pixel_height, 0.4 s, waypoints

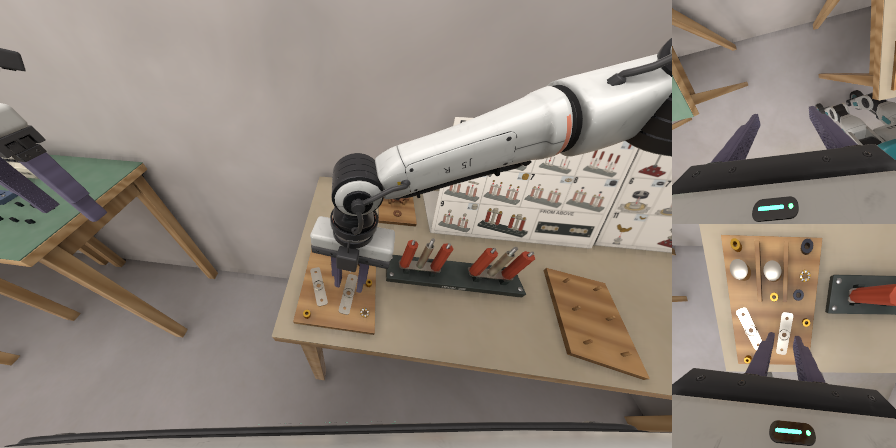R 28 435 224, 1 100 0, 97 -1 -26, 35. L -459 269 278, 0 100 0, 98 0 -20, 92. Base. Head -1 48. Camera 497, 0 75 67, 100 0 0

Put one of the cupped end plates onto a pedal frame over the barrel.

R348290022500501500501 L068207229
